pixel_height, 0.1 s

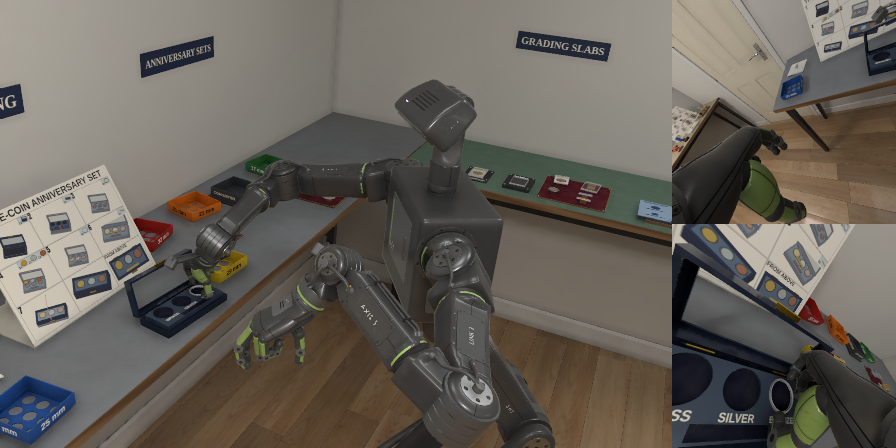R -286 918 1415, 10 99 8, -59 -1 81, 29, tips 16 16 107, 16 78 108, 6 43 68, -10 41 60, -21 39 54. L -64 742 939, 1 100 0, 99 -1 13, 77, tips 15 -1 125, 24 -93 125, 6 -93 125, -10 -40 66, -22 -39 60. Base. Camera 944, 3 45 89, 100 -6 0

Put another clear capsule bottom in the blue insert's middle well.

R199287035500500500501t500500500i500500500m500500504r500499505l500499502 L272357202500500500499t500500500i500501500m500500500r500500500l500500500 B500500500
